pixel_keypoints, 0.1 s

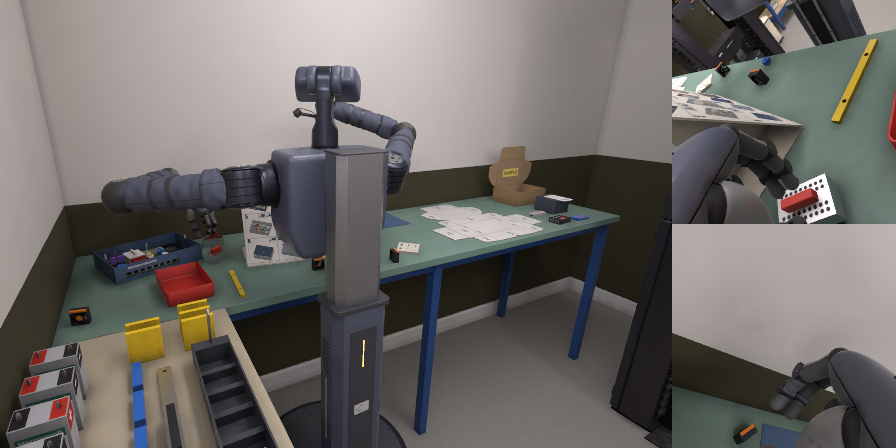R -77 -279 1573, -1 95 30, -18 -30 94, 29, tips 15 25 124, 24 69 125, 7 69 125, -10 40 66, -21 39 60. L -457 34 1335, 8 96 28, -98 1 22, 22, tips 15 -29 124, 24 -65 125, 6 -66 125, -10 -40 66, -22 -39 59. Base. Camera 547, 1 -95 -31

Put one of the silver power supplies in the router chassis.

R480351500481398500480395500t500500500i501500499r500500500l500500500 L372466508371515511383516504t500500500i500500500m500500500r500500500l500500500 B500500500
